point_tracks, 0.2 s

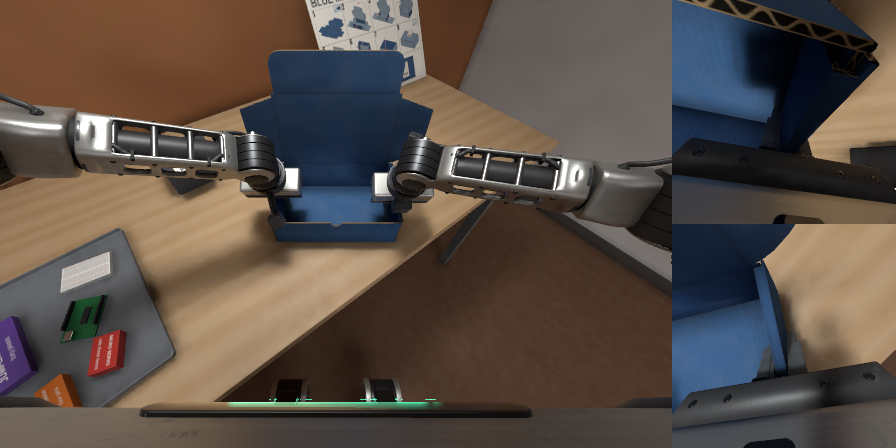R 125 -52 592, 0 17 98, 100 1 -1, 10. L -124 -64 600, 0 17 99, -100 0 0, 10. Base. Head 0 55. Camera 478, 0 -58 -82
0: (402.9, 183.3, 0.474)
1: (383.0, 200.3, 0.593)
2: (396.0, 200.4, 0.592)
10: (268.6, 178.3, 0.481)
11: (275.2, 195.6, 0.599)
12: (288.0, 195.6, 0.600)
base: (0.000, 0.000, 0.000)
head: (0.001, 0.959)

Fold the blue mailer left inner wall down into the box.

0: (400.4, 195.3, 0.490)
1: (381.7, 207.2, 0.609)
2: (393.7, 207.2, 0.609)
10: (271.2, 190.7, 0.497)
11: (277.6, 203.3, 0.616)
12: (289.3, 203.3, 0.616)
head: (0.001, 0.957)
